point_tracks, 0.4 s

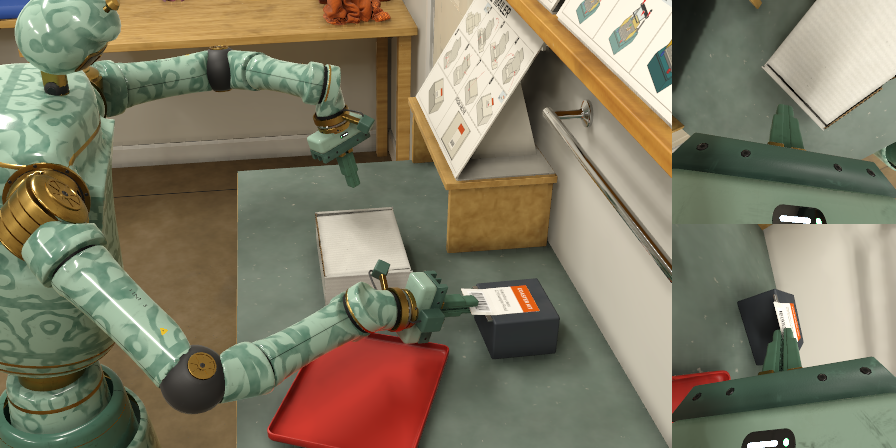R 218 132 1473, 88 -1 47, 24 -85 -47, 2. L 33 -87 1758, 29 82 49, -78 50 -38, 0. Base. Camera 933, -3 -87 -50
0: (406.0, 307.6, 1.416)
1: (465.4, 308.7, 1.478)
2: (469.5, 297.9, 1.468)
10: (334.0, 125.4, 1.699)
11: (347.7, 181.3, 1.754)
12: (355.5, 176.4, 1.762)
base: (0.000, 0.000, 0.000)

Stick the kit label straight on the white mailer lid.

0: (405.9, 303.6, 1.413)
1: (465.5, 304.7, 1.474)
2: (469.4, 294.7, 1.465)
10: (334.4, 125.5, 1.699)
11: (347.9, 181.4, 1.754)
12: (355.9, 176.4, 1.762)
